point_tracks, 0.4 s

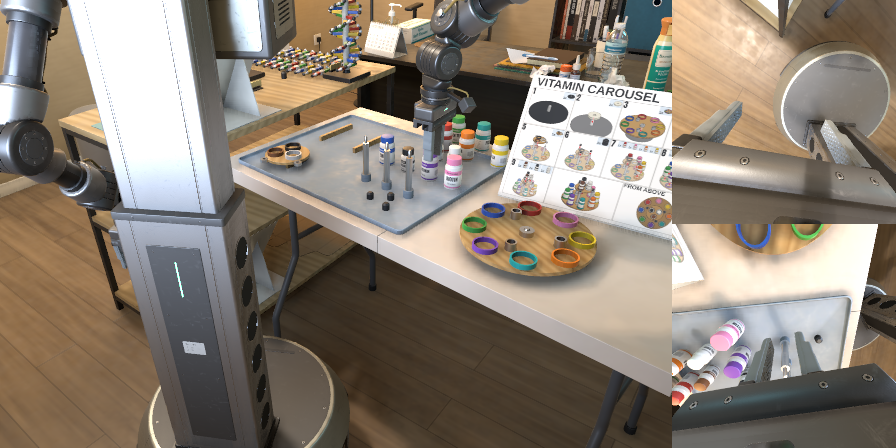R 220 -162 1250, 3 86 52, -60 43 -67, 30. L -480 106 1392, 7 81 58, 95 12 -28, 110. Base. Camera 1373, -3 -86 -51
0: (435.2, 100.2, 1.189)
1: (437.2, 147.9, 1.267)
2: (426.4, 155.5, 1.233)
10: (131.2, 226.5, 1.323)
11: (167.0, 268.7, 1.373)
12: (123.1, 261.6, 1.410)
base: (0.000, 0.000, 0.000)

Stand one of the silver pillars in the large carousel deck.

0: (411.6, 87.4, 1.227)
1: (415.8, 134.6, 1.305)
2: (403.7, 141.3, 1.272)
10: (131.1, 226.6, 1.323)
11: (167.0, 268.7, 1.373)
12: (123.0, 261.6, 1.410)
